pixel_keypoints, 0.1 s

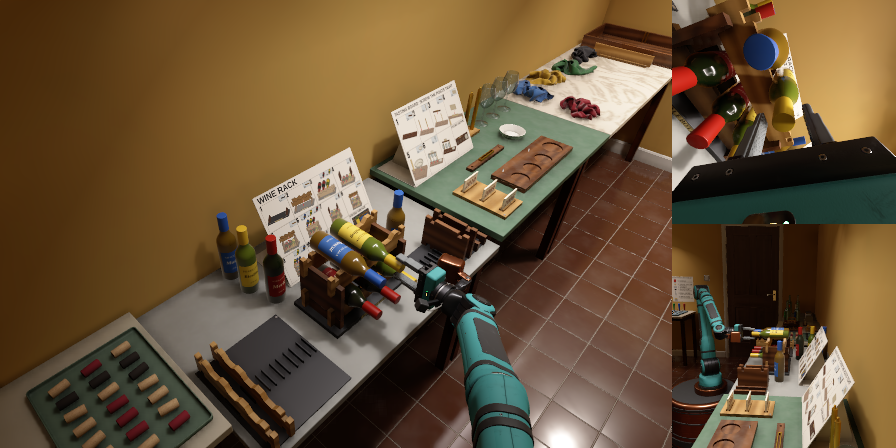R 167 112 1232, -68 -46 57, 3 -79 -61, 50. Base. Camera 1085, 1 -77 -64

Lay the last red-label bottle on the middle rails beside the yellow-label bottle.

R612593482568587479567554483 B500500500
